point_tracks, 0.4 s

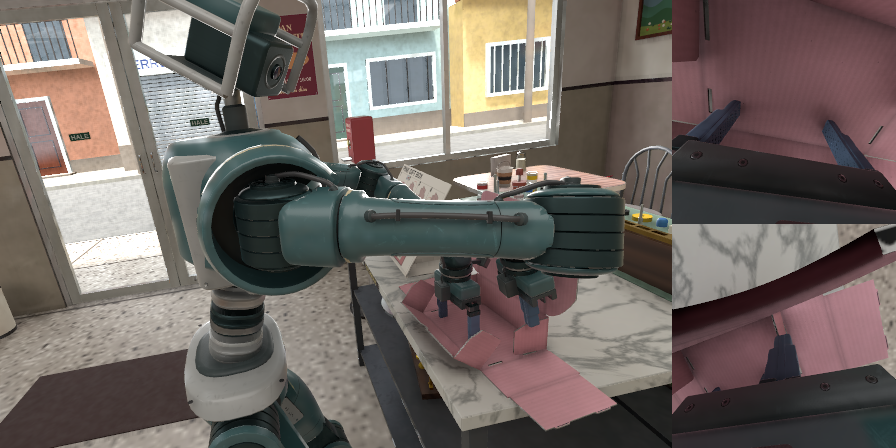R 379 184 755, 32 88 36, 15 33 -93, 0. L 275 229 885, 12 95 30, 28 26 -92, 110. Base. Camera 530, -11 -95 -30
0: (521.4, 266.0, 0.712)
1: (527.5, 315.0, 0.764)
2: (533.9, 320.7, 0.746)
10: (454.9, 276.0, 0.848)
11: (473.4, 339.2, 0.825)
12: (441.1, 310.4, 0.945)
base: (0.000, 0.000, 0.000)

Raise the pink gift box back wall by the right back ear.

0: (518.2, 272.9, 0.714)
1: (523.5, 321.8, 0.766)
2: (529.8, 327.7, 0.747)
10: (454.7, 281.1, 0.856)
11: (473.1, 343.8, 0.833)
12: (440.3, 314.5, 0.952)
